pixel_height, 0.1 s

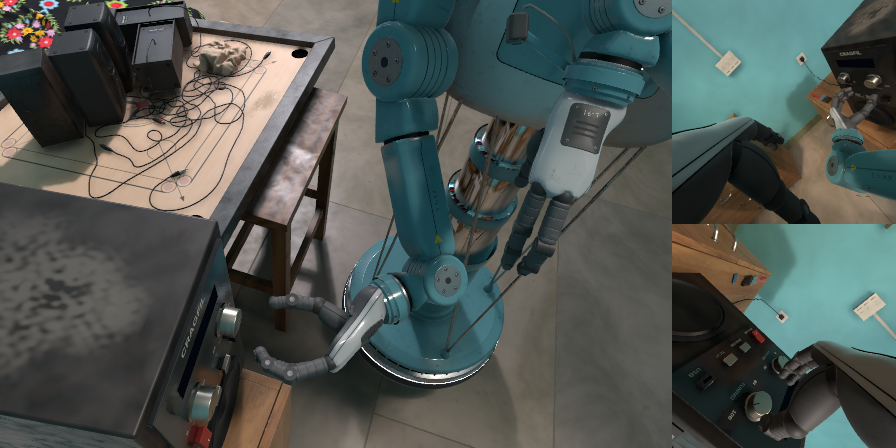R -31 548 232, -99 0 15, -15 0 -99, 55, tips 15 12 124, 21 82 125, 4 82 125. L 232 383 299, 0 100 0, 30 0 96, 96, tips 15 12 123, 21 -106 124, 4 -106 125. Camera 877, 7 81 59, 100 -9 0

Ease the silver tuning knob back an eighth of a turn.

R249323327500500500490t500506500i500495500m500495500 L518216494
